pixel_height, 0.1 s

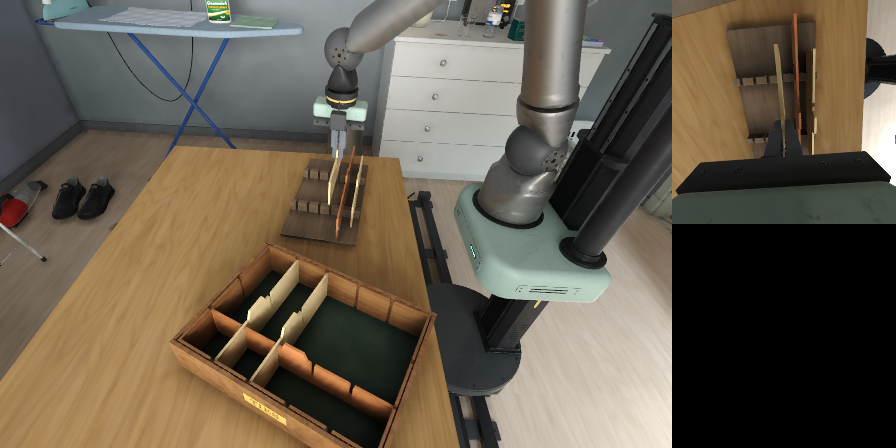R 25 419 721, 0 100 0, 99 0 -15, 3. Camera 547, 3 67 75, 100 -5 0

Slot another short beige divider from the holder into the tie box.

R338141157500496500497
